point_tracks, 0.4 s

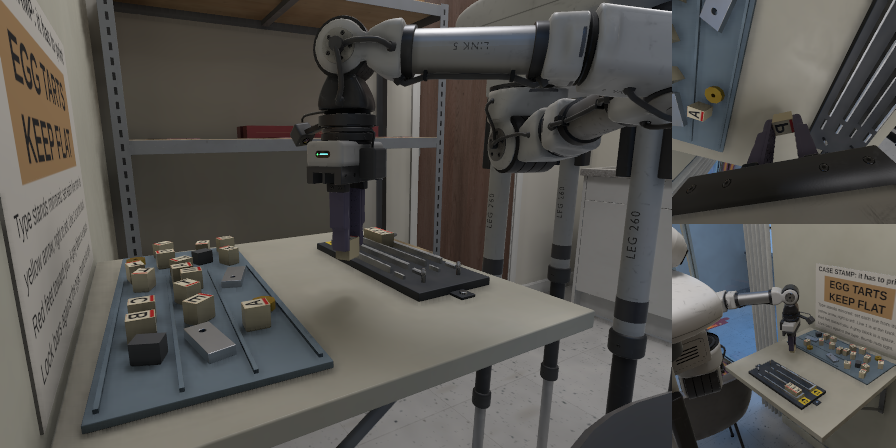R 15 19 506, 1 98 18, 52 -16 84, 25. Base. Camera 194, -2 -98 -20
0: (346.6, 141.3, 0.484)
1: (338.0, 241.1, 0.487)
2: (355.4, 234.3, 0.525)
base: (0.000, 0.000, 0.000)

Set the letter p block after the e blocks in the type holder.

0: (378.1, 141.5, 0.592)
1: (369.8, 222.2, 0.604)
2: (385.6, 219.2, 0.626)
